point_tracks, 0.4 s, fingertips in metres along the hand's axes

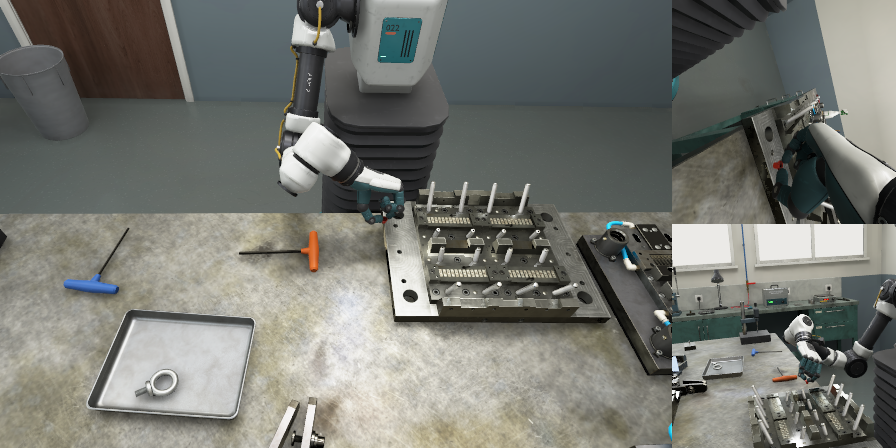R 106 -4 858, 24 90 37, 91 -34 23, 2, tips 18 33 107, 19 57 108, 6 43 69, -10 41 61, -22 40 56. Camera 686, 5 -66 -75
0: (374.3, 166.2, 0.814)
1: (381.4, 222.9, 0.856)
2: (390.6, 219.4, 0.861)
3 thumb: (0.018, 0.033, 0.107)
4 index: (0.019, 0.057, 0.108)
5 middle: (0.006, 0.043, 0.069)
6 ring: (-0.010, 0.041, 0.061)
7 little: (-0.022, 0.040, 0.056)

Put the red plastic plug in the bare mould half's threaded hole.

0: (387.6, 167.7, 0.823)
1: (394.4, 223.6, 0.865)
2: (402.7, 220.3, 0.870)
3 thumb: (0.018, 0.036, 0.106)
4 index: (0.019, 0.055, 0.107)
7 little: (-0.021, 0.040, 0.055)
